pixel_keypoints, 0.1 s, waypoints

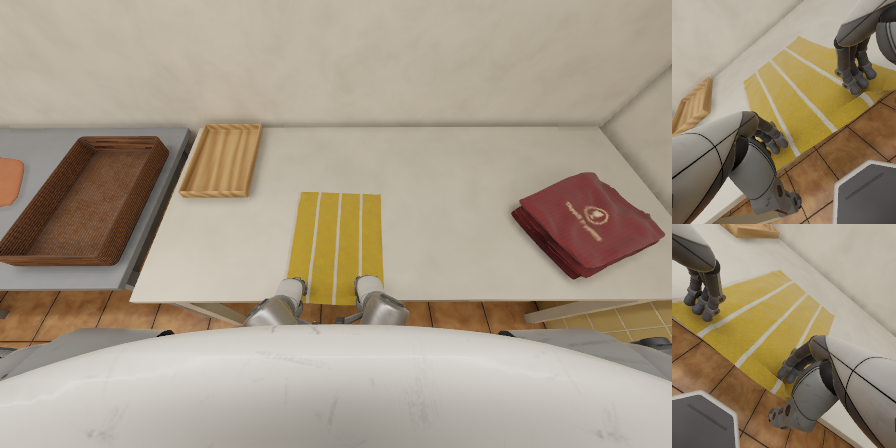R 73 224 683, 0 64 77, -3 -77 64, 45, tips 13 20 134, 25 81 136, 6 81 135, -11 82 131. L -103 232 676, 0 64 77, -5 77 -64, 67, tips 12 -9 134, 25 -93 135, 6 -92 135, -11 -93 131. Base. Head 0 60. Camera 741, 0 -50 -87

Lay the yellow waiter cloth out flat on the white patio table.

R531569507527614511525586502t500499500i500500500m500500500r500500500 L456575508459630502465581510t500500500i500501500m500500500r500500500 B500500500 E495499
